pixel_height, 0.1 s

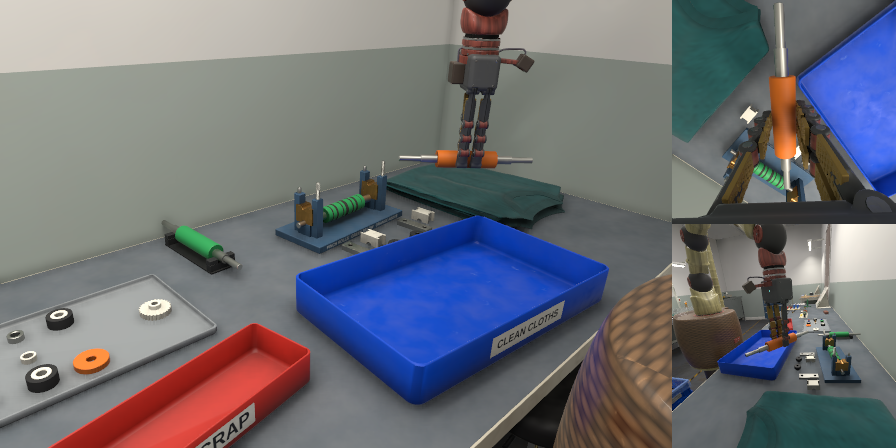R 248 262 954, -1 100 0, 3 0 -100, 30. Base. Camera 434, 1 39 92, 100 -2 0

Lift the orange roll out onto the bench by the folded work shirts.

R499155173499524499490 B500500500
